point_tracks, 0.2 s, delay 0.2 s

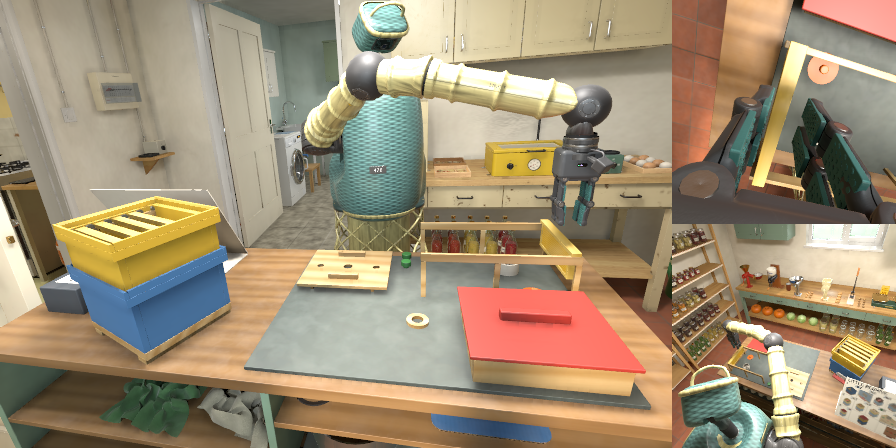R 523 -21 829, 7 94 34, -97 -1 22, 31. Base. Camera 497, -7 -94 -34
0: (576.3, 160.3, 0.789)
1: (581.0, 213.7, 0.823)
2: (555.8, 213.6, 0.834)
base: (0.000, 0.000, 0.000)

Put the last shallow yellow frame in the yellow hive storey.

0: (575.5, 168.4, 0.794)
1: (580.1, 221.0, 0.829)
2: (555.2, 220.9, 0.840)
